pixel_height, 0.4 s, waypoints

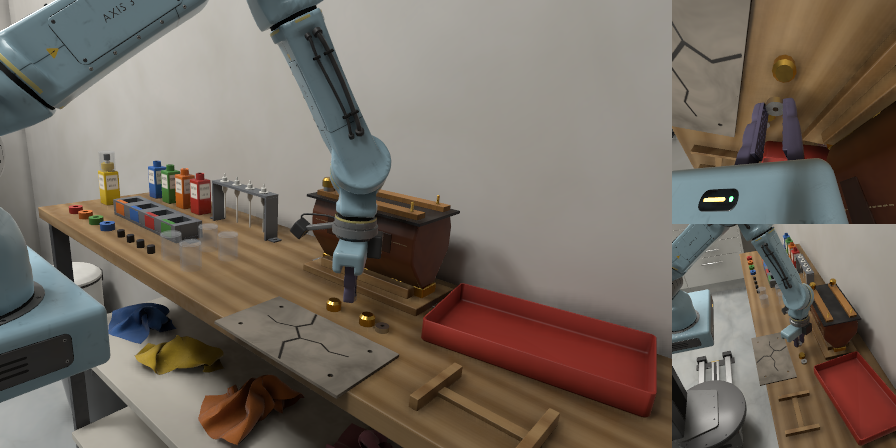R 40 307 689, 0 100 1, 15 -1 99, 18. Base. Camera 350, 1 28 96, 100 -5 0

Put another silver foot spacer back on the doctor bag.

R356197188500443500482 B500500500
